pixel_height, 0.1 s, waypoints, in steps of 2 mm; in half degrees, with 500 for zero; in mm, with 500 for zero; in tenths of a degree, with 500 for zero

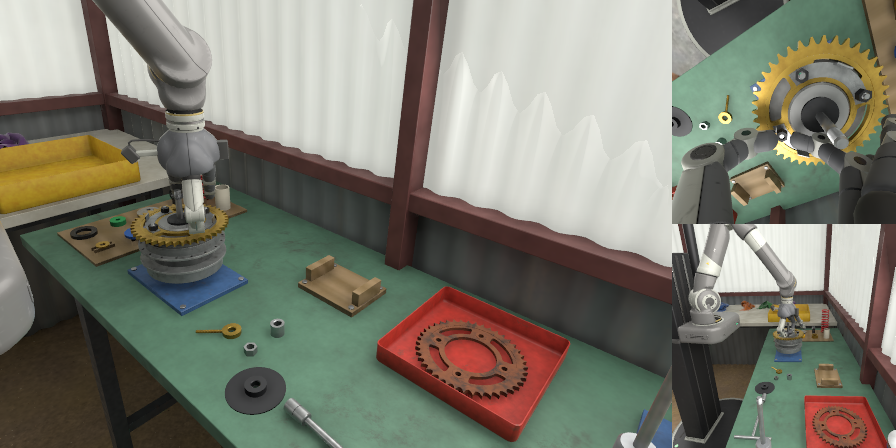R -238 360 722, 0 100 0, -30 0 95, 14, tips 0 -20 158, 30 123 158, 0 17 161, -30 120 161. Base. Camera 1243, 2 44 90, 100 -5 0

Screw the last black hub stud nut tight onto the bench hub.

R196222441500497500498t500502500i500501499m500498500r500503497 B500500500
